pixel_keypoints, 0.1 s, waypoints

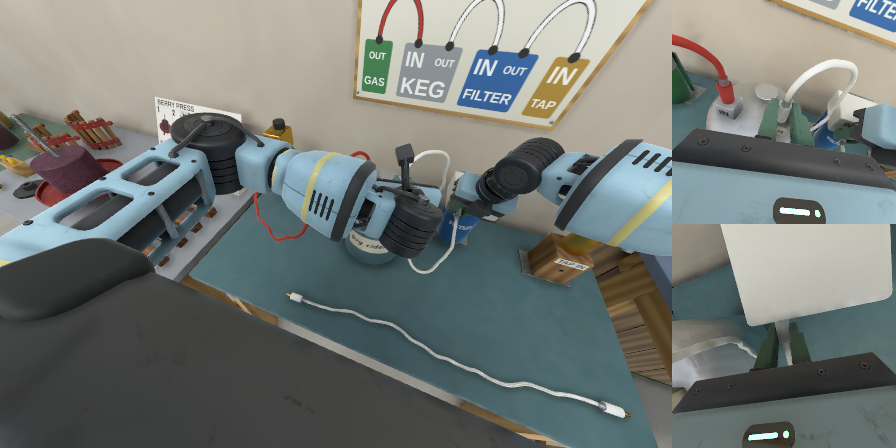R 309 -33 565, -2 29 96, 91 39 -10, 17. L 147 -93 495, 21 -46 86, 97 16 -15, 17. Base. Camera 604, 0 -64 -77

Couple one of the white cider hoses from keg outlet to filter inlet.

R652444517617472513624476516 L566470529567444531558442525 B501500500
